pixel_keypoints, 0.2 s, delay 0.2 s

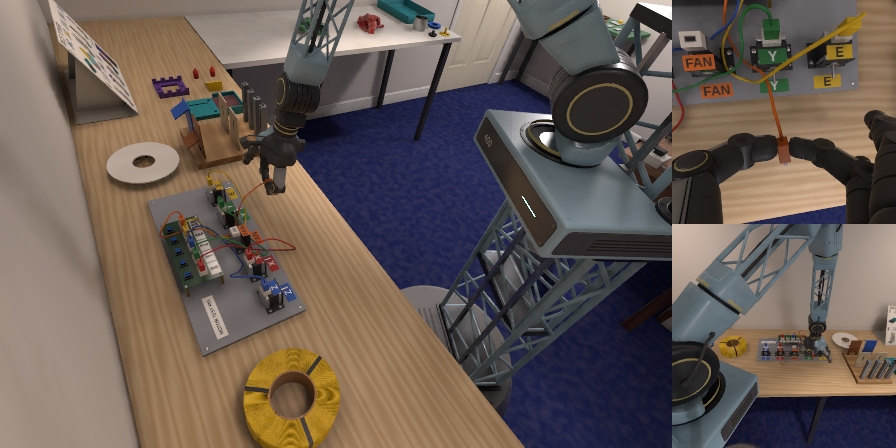R -188 -109 997, -37 65 67, -37 -76 53, 8, tips 0 -18 157, 30 98 175, 0 14 160, -30 98 175. Base. Camera 762, 12 -68 -72

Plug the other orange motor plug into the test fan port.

R442403444427452459429444457t500503498i500501500m500496498r500501500 B500500500
